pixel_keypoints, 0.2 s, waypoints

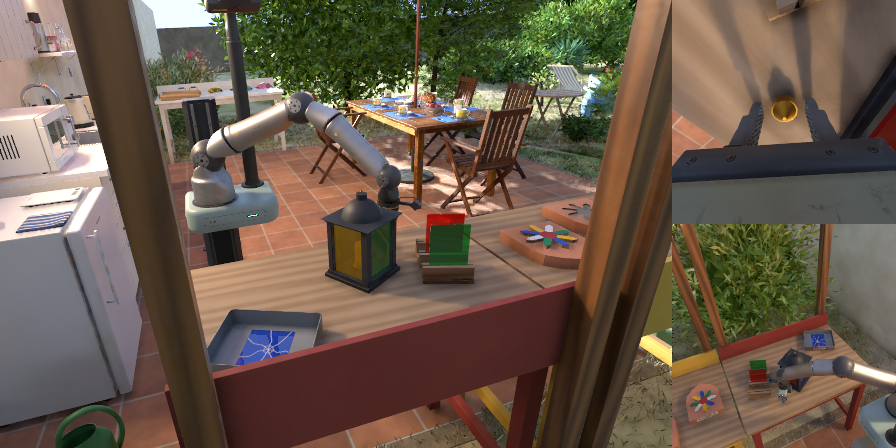R 170 63 1376, 5 91 41, -30 40 -87, 49. Camera 649, -4 -91 -41

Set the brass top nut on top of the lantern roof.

R551477501
